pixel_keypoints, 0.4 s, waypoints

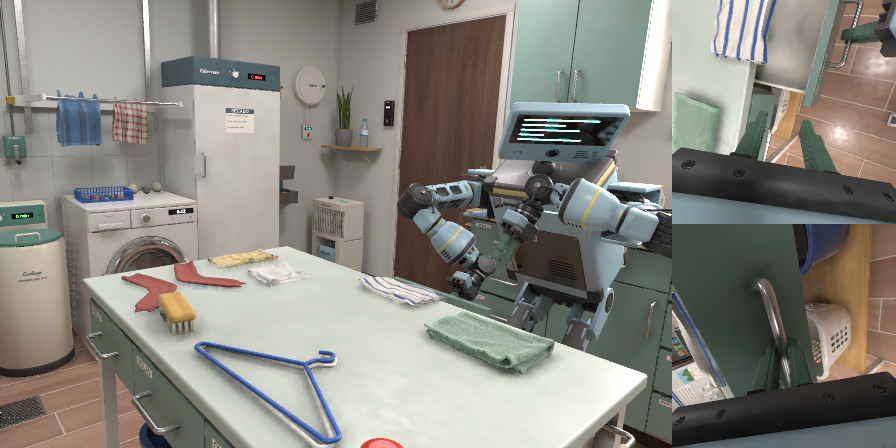R 340 267 1493, -67 60 -45, 37 79 50, 12. L 441 92 1292, -48 87 7, 68 32 66, 40. Base. Camera 1300, 3 -98 -20

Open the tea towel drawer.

R636586517615621520616626516 L685490501667553501657544501 B500500500
